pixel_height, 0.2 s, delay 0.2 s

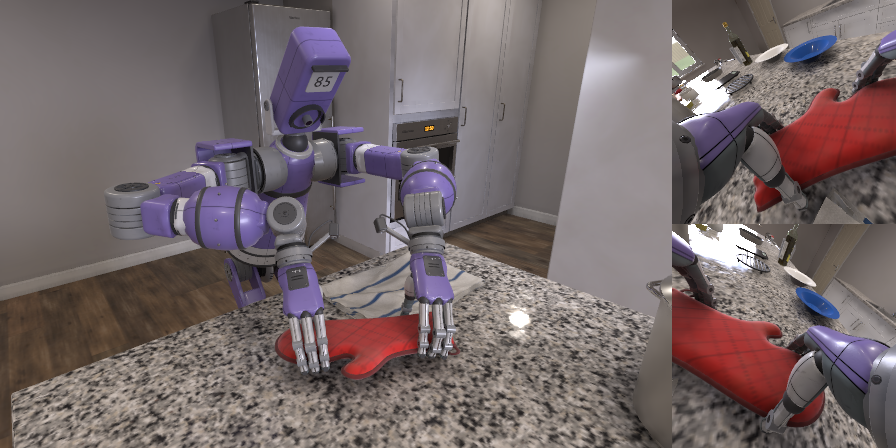R -38 429 582, 14 99 -2, 12 -3 -99, 96, tips 15 -13 121, 21 108 122, 4 106 125, -13 109 120. L 131 423 600, -16 98 -6, -15 4 99, 96, tips 14 14 122, 21 -99 125, 4 -99 126, -12 -109 120. Camera 476, -1 34 94, 100 2 0

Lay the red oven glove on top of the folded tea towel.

R335325055501473500500t500503501i500497501m500498500 L418305060500473501486t501490503i500504501m500505500r500500500
